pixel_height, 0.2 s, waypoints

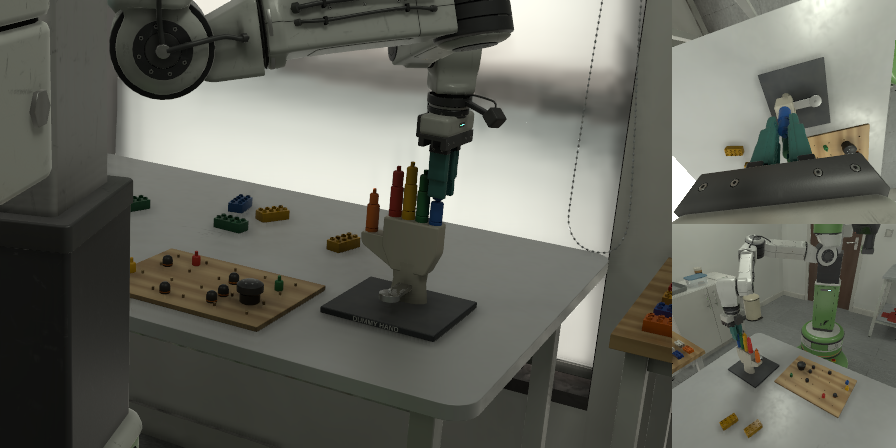R 195 441 1659, 0 100 1, -54 0 -84, 17. Base. Camera 651, 2 29 96, 100 -6 0

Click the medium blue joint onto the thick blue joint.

R439198193500508500483 B500500500
